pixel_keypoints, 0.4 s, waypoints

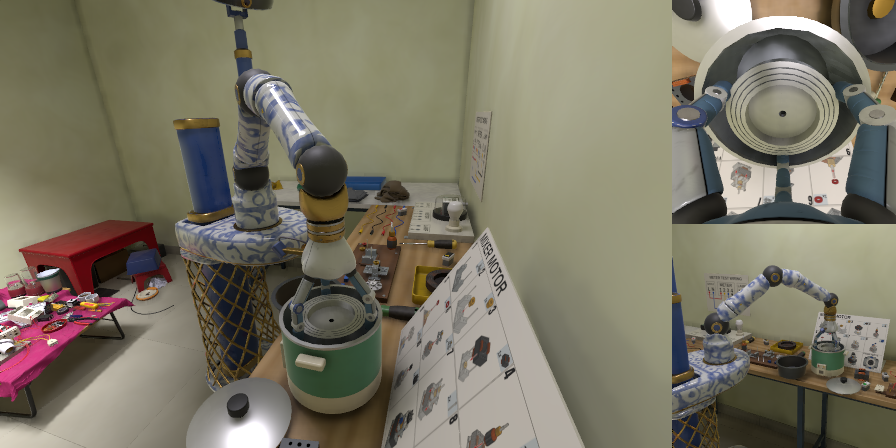R -7 158 526, 5 94 34, 77 -26 59, 118, tips 0 -69 148, 57 32 147, -58 32 147. Base. Camera 467, -5 -94 -33

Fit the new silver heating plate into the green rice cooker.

R492569526467683533521635515t501512501i484492501m516491501 B500500500
